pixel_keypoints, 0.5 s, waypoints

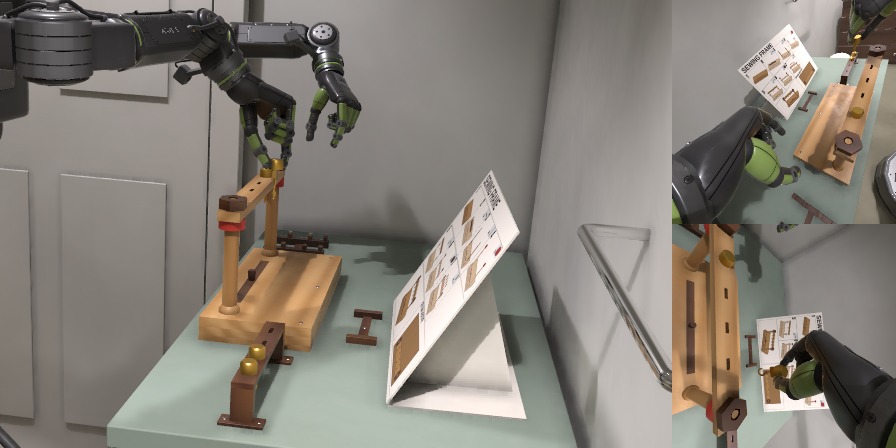R -100 -103 1398, 18 98 -12, 77 -7 64, 6, tips 15 34 124, 15 66 125, 7 45 63, -10 43 56, -22 42 51. L -26 -170 1732, -31 95 1, -68 -23 70, 37, tips 15 -11 124, 15 -82 125, 6 -44 74, -10 -40 66, -21 -39 59. Base. Camera 547, 7 -96 -25

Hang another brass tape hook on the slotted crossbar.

R411267585418366591427366587t502518494i503483495m500499501r500500500l501499500 L505284500t500500500i500500500m499500500r500500500l500500500 B500500500
